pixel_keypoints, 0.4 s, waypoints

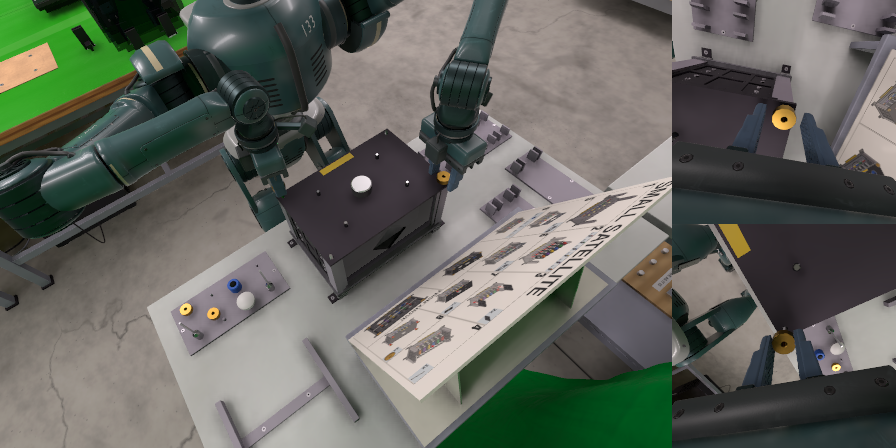R -114 -78 712, 11 52 85, 36 77 -52, 24. L 208 -93 705, 11 52 85, 54 68 -49, 42. Base. Camera 763, -11 -53 -84

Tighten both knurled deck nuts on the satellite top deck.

R425377506440437497444447514 L616359500
